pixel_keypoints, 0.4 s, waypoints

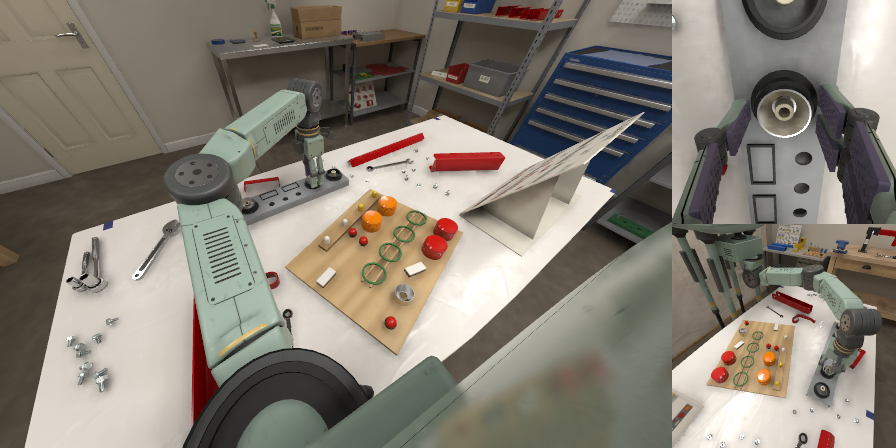R -79 -160 748, 0 68 74, 53 63 -57, 55. Base. Head -29 48. Camera 505, 0 -67 -74

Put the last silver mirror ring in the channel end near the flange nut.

R475365446 B500500500 E500500
